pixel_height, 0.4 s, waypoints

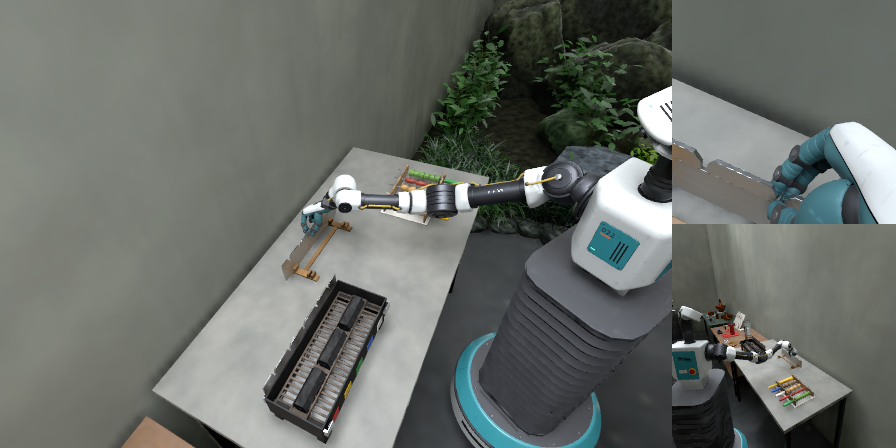R -150 965 958, -15 94 -31, -89 0 45, 0, tips 15 42 122, 23 56 124, 7 56 124, -10 41 58, -21 40 54. Base. Camera 1030, -4 69 72, 100 6 0

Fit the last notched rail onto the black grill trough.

R310228084500499500500t502518492i498492497m499489495r500500500l502498502 B500500500
